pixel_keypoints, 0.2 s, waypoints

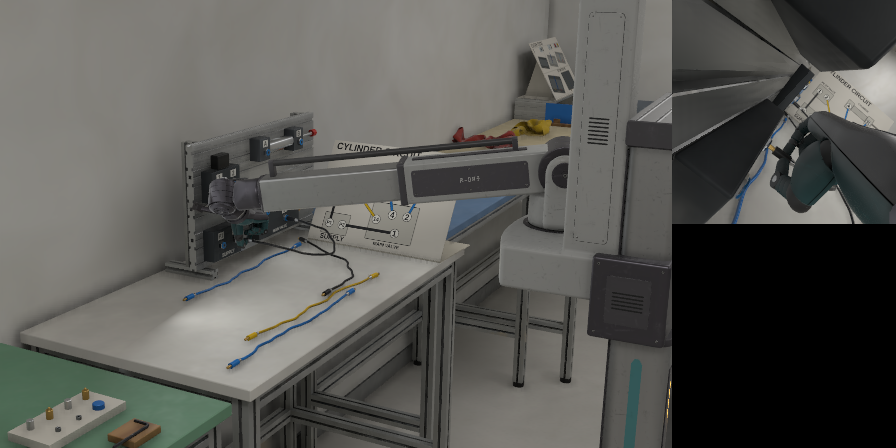R -223 53 2539, 6 86 50, 40 -48 78, 0, tips 19 37 103, 19 58 104, 7 33 70, -8 29 63, -17 31 56. Base. Camera 809, 0 -96 -27

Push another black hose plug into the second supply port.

R410469499409533499414525501t501518488i504482485m500500500r500500499l501500500 B500499500
